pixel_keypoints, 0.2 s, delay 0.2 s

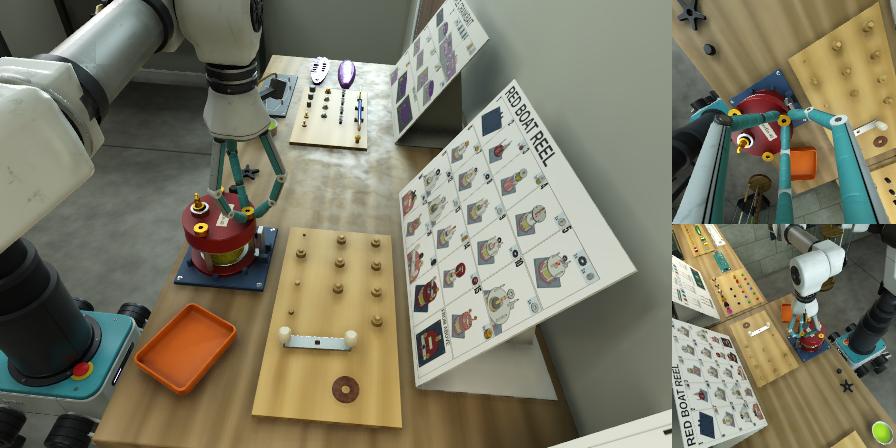R -137 -21 630, -6 73 68, 44 63 -64, 14, tips 0 -13 199, 12 6 200, -10 8 199. Base. Camera 530, 6 -73 -68

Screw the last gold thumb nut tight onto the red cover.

R403378498410473492411484504t500509497i479495493m511486495 B500500500
